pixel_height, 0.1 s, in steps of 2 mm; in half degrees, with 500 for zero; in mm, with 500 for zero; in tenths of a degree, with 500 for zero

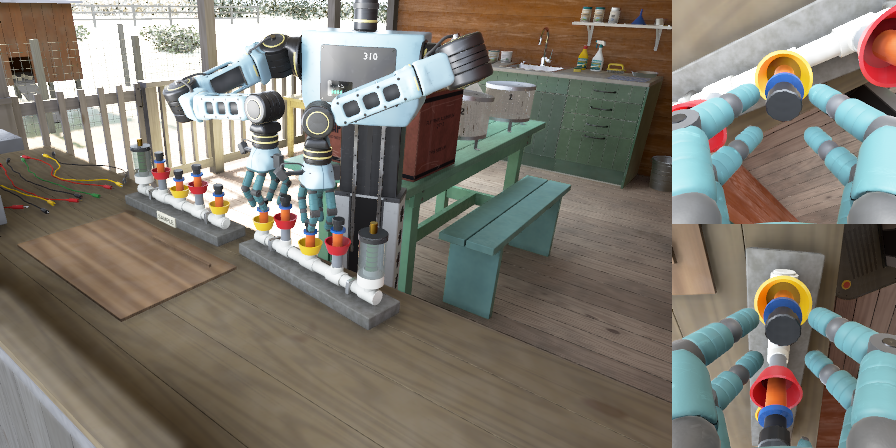R -153 441 1133, -1 100 1, 66 0 76, 34, tips 18 -25 131, 19 25 131, -19 25 131, -19 -25 131. L -32 441 1021, -1 100 0, -34 0 94, 34, tips 19 25 131, 19 -25 131, -19 -25 131, -19 24 131. Base. Camera 1465, 1 40 92, 100 -3 0

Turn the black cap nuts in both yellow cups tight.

R268200513499482499499t500500499i500500500m500500500r500500500 L317219512500480499501t500501501i500499500m500500500r500500500 B500500500
